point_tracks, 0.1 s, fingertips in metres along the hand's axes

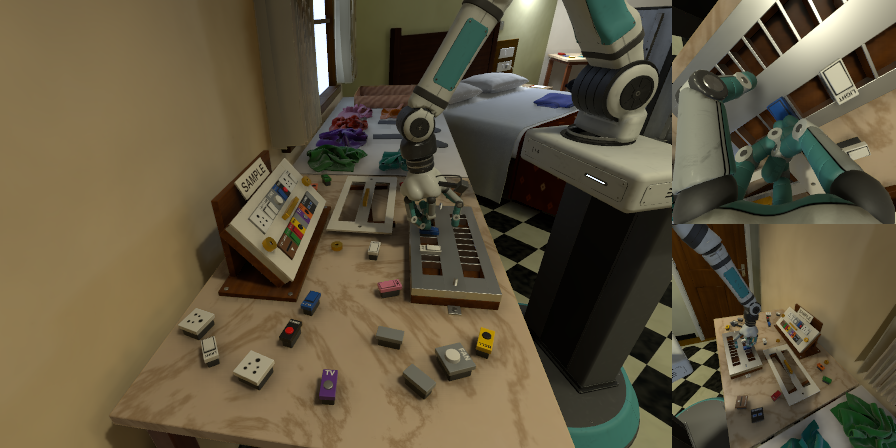R 227 2 855, 24 85 47, -96 12 27, 33, tips 0 -61 147, -20 7 91, 6 2 140, -6 1 140, 14 4 118. Base. Camera 1294, -5 -86 -51
0: (421.5, 179.3, 0.799)
1: (438.5, 222.5, 0.848)
2: (416.5, 225.1, 0.862)
3 thumb: (0.000, -0.061, 0.147)
4 index: (-0.020, 0.007, 0.091)
5 middle: (0.006, 0.002, 0.140)
6 ring: (-0.006, 0.001, 0.140)
7 little: (0.014, 0.004, 0.118)
base: (0.000, 0.000, 0.000)

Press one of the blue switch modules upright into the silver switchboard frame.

0: (420.6, 185.4, 0.807)
1: (441.5, 227.4, 0.853)
2: (412.3, 230.8, 0.872)
3 thumb: (0.000, -0.059, 0.147)
4 index: (-0.020, 0.007, 0.093)
5 middle: (0.008, 0.018, 0.147)
6 ring: (-0.008, 0.021, 0.148)
7 little: (0.018, 0.005, 0.113)
